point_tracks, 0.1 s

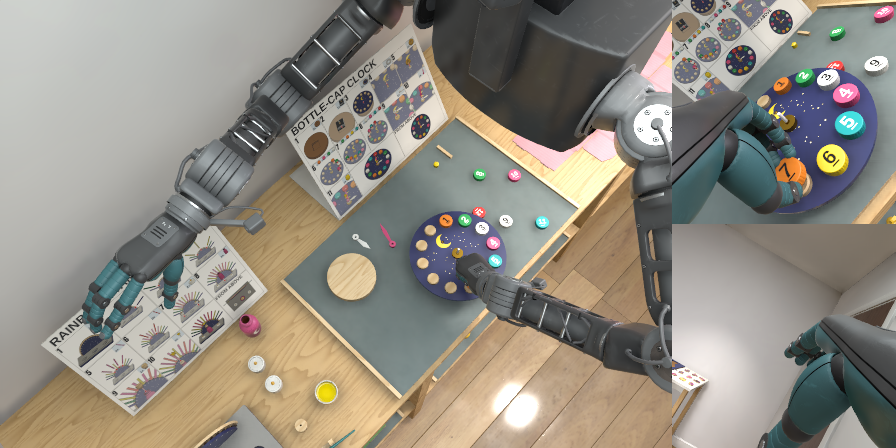R -268 122 836, -35 86 38, -49 18 -85, 96, tips 15 -12 123, 21 106 124, 4 106 125, -13 107 122. L 314 131 1406, 7 41 91, 44 80 -40, 23, tips 15 -27 124, 24 -65 125, 5 -65 125, -10 -42 56. Base. Camera 1439, -8 -41 -91
0: (158.7, 238.3, 0.790)
1: (168.4, 300.6, 0.885)
2: (103.0, 327.0, 0.786)
3: (0.015, -0.012, 0.123)
4: (0.021, 0.106, 0.124)
5: (0.004, 0.106, 0.125)
6: (-0.013, 0.107, 0.122)
10: (480.0, 261.5, 1.297)
11: (477.6, 288.2, 1.397)
12: (467.6, 272.3, 1.414)
13: (0.015, -0.027, 0.124)
14: (0.024, -0.065, 0.125)
15: (0.005, -0.065, 0.125)
16: (-0.010, -0.042, 0.056)
base: (0.000, 0.000, 0.000)

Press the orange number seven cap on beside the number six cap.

0: (159.2, 238.1, 0.790)
1: (169.1, 300.3, 0.886)
2: (103.7, 326.7, 0.787)
10: (478.1, 263.9, 1.305)
11: (474.2, 287.6, 1.408)
12: (467.7, 277.0, 1.420)
13: (0.018, -0.056, 0.113)
14: (0.022, -0.050, 0.120)
15: (0.005, -0.051, 0.119)
16: (-0.010, -0.042, 0.057)
